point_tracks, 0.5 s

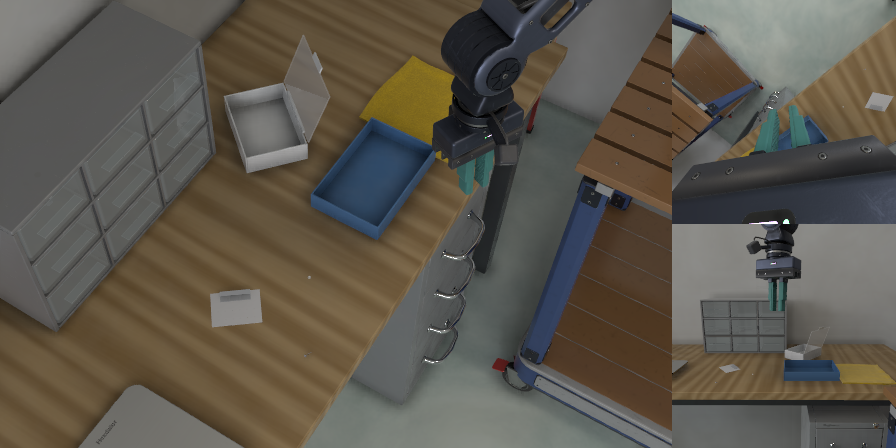R 188 -60 1335, 5 64 77, -86 42 -29, 15. Camera 1337, 1 -57 -82
0: (477.9, 115.6, 1.243)
1: (483.5, 173.9, 1.340)
2: (462.2, 184.5, 1.330)

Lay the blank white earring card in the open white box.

0: (405.1, 139.0, 1.284)
1: (409.4, 210.1, 1.362)
2: (384.2, 206.2, 1.366)
